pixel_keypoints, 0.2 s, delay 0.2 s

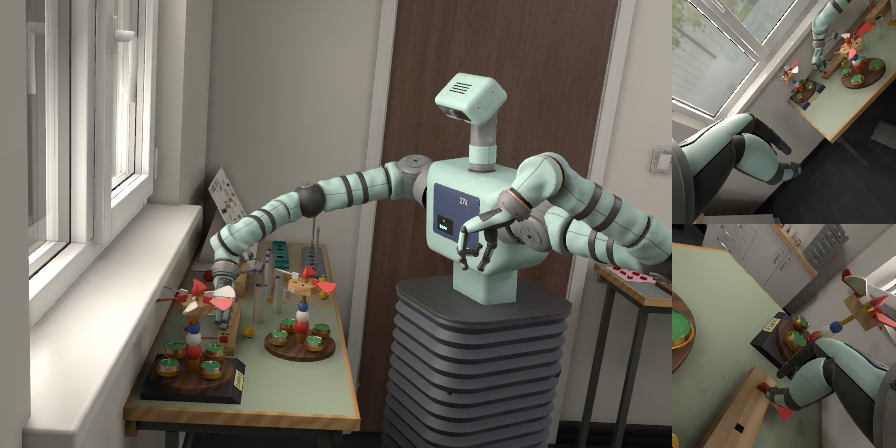R -257 238 1610, -9 98 20, -1 20 -98, 8, tips 13 24 104, 13 54 105, 6 36 62. L 251 74 1278, -10 97 23, 100 9 4, 7, tips 13 -25 105, 13 -54 106, 5 -37 62. Base. Camera 689, 9 -97 -23

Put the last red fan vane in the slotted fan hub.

R391592503388664501387668505t500505500i501492500m500500500 L645463500642560500630558500t500500500i500500500m500500499 B500500500
